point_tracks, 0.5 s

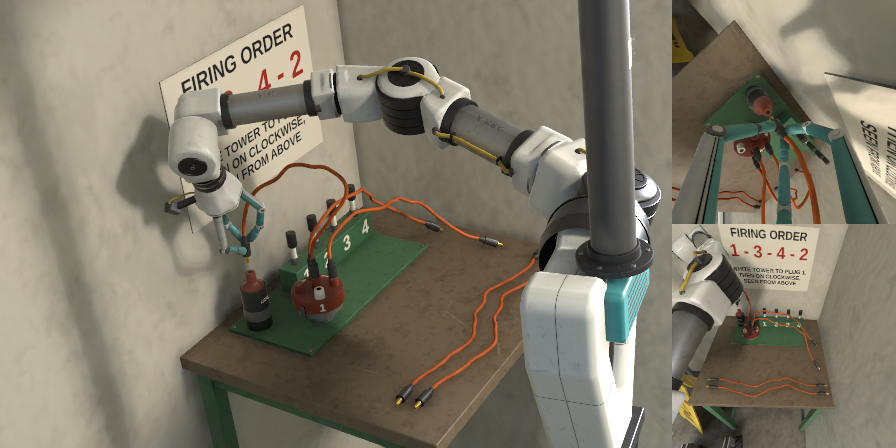R -167 29 1925, 21 51 83, 17 -86 48, 12, tips 0 -20 199, 7 4 199, -8 5 199. Base. Camera 1125, -13 -87 -48
0: (224.1, 204.2, 1.825)
1: (241.9, 246.4, 1.917)
2: (245.7, 231.1, 1.933)
3: (0.000, -0.020, 0.199)
4: (0.007, 0.004, 0.199)
5: (-0.008, 0.005, 0.199)
base: (0.000, 0.000, 0.000)

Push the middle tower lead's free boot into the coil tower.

0: (225.4, 211.8, 1.832)
1: (243.7, 250.5, 1.927)
2: (245.9, 241.1, 1.937)
3: (0.000, -0.010, 0.196)
4: (-0.003, -0.004, 0.194)
5: (0.001, -0.001, 0.195)
